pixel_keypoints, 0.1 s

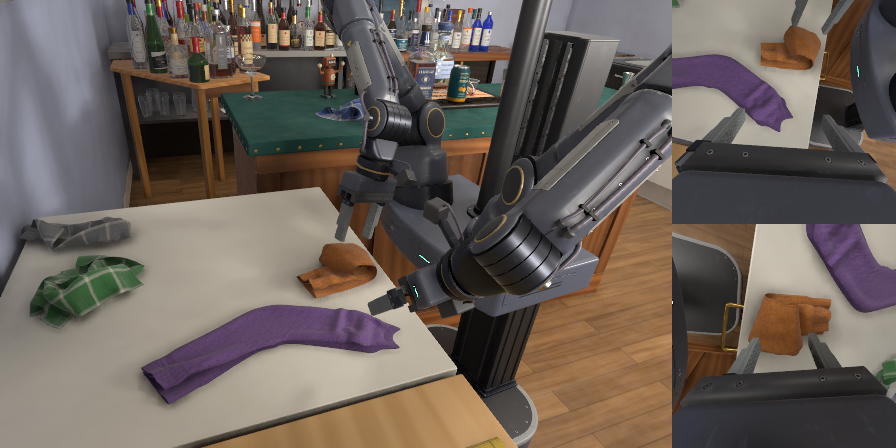R 37 18 865, -25 92 31, -71 4 -70, 68. L 110 108 660, -37 34 86, 87 -21 45, 110. Base. Camera 1301, 4 -87 -49

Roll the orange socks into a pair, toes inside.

R536428505534512507502515502 L618577500
